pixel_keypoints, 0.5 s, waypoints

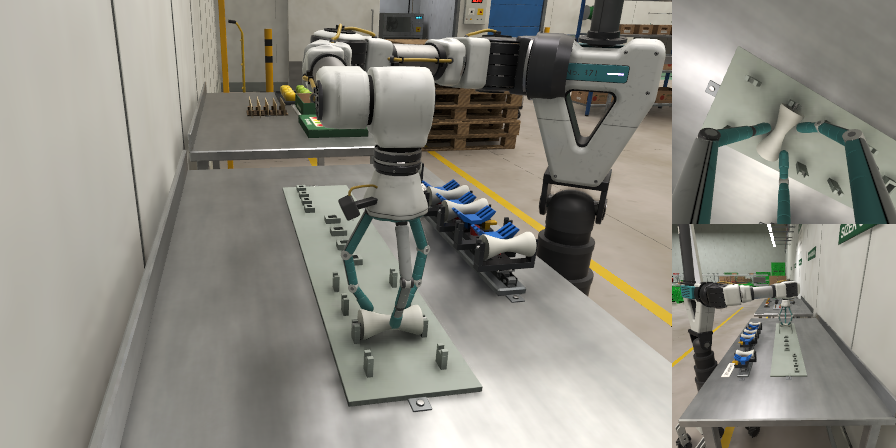R 75 120 762, -1 93 37, -18 -36 91, 45, tips 0 -29 199, 25 14 200, -25 14 200. Base. Camera 438, 2 -93 -37

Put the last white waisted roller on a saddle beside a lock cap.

R555518506558654503545616508t500500500i500500500m500500500 B500500500
